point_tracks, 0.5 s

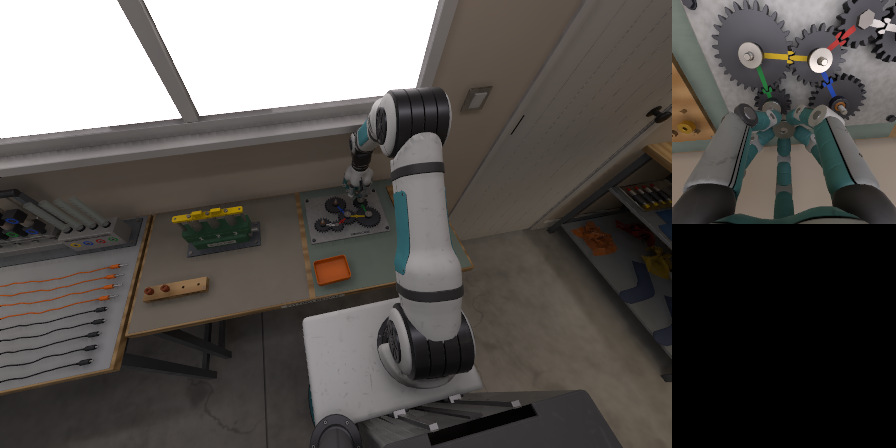R 84 -127 1021, 0 51 86, -66 -65 39, 23, tips 0 -19 146, 18 -6 146, 12 16 146, -12 17 146, -19 -6 147. Base. Head -12 56. Camera 854, 0 -56 -83
0: (358.3, 170.5, 0.918)
1: (359.7, 194.5, 1.013)
2: (352.2, 188.0, 1.030)
3: (0.000, -0.019, 0.146)
4: (0.018, -0.006, 0.146)
5: (0.012, 0.016, 0.146)
6: (-0.012, 0.017, 0.146)
7: (-0.019, -0.006, 0.147)
base: (0.000, 0.000, 0.000)
head: (-0.208, 0.978)

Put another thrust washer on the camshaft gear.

0: (335.2, 176.2, 0.922)
1: (337.2, 198.5, 1.019)
2: (332.6, 194.3, 1.030)
3: (0.000, -0.011, 0.142)
4: (0.008, -0.003, 0.141)
5: (0.006, 0.008, 0.141)
6: (-0.005, 0.009, 0.141)
7: (-0.008, -0.002, 0.141)
head: (-0.210, 0.978)
